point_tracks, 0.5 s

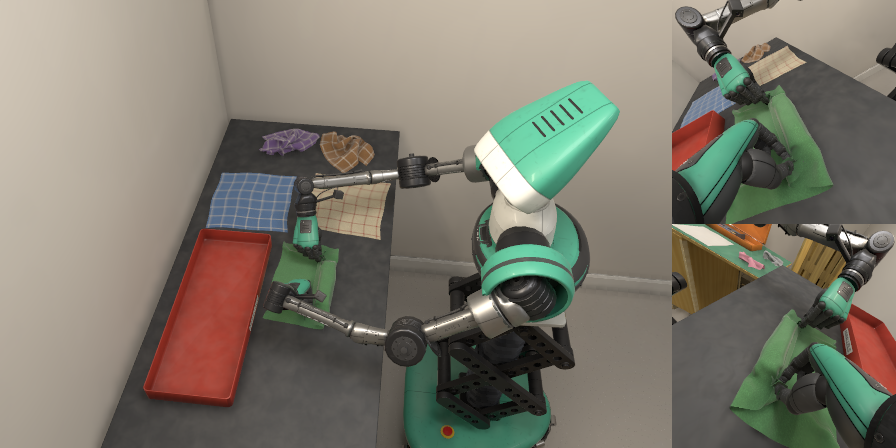R -51 97 1752, 21 68 70, -12 73 -67, 0, tips 16 42 122, 16 55 124, 7 44 63, -10 43 56, -22 42 51. L -75 233 1626, 21 68 70, -13 73 -67, 0, tips 16 -42 123, 17 -56 124, 7 -45 63, -10 -43 56, -22 -42 51. Base. Camera 2229, 0 -68 -74
0: (308.3, 228.6, 1.667)
1: (318.4, 253.0, 1.759)
2: (317.4, 258.1, 1.745)
3: (0.016, 0.042, 0.122)
4: (0.016, 0.055, 0.124)
5: (0.007, 0.044, 0.063)
6: (-0.010, 0.043, 0.056)
7: (-0.022, 0.042, 0.051)
10: (297.1, 280.5, 1.542)
11: (307.6, 309.9, 1.620)
12: (308.7, 303.9, 1.633)
13: (0.016, -0.042, 0.123)
14: (0.017, -0.056, 0.124)
15: (0.007, -0.045, 0.063)
16: (-0.010, -0.043, 0.056)
17: (-0.022, -0.042, 0.051)
base: (0.000, 0.000, 0.000)

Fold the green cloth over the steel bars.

0: (308.3, 227.7, 1.671)
1: (318.3, 252.1, 1.762)
2: (317.3, 257.2, 1.749)
3: (0.016, 0.043, 0.122)
4: (0.017, 0.051, 0.123)
5: (0.007, 0.044, 0.065)
6: (-0.010, 0.042, 0.058)
7: (-0.021, 0.041, 0.052)
10: (296.4, 281.9, 1.540)
11: (306.9, 311.4, 1.617)
12: (308.1, 305.1, 1.631)
13: (0.015, -0.034, 0.124)
14: (0.015, -0.059, 0.125)
15: (0.006, -0.044, 0.070)
16: (-0.010, -0.041, 0.062)
17: (-0.021, -0.039, 0.056)
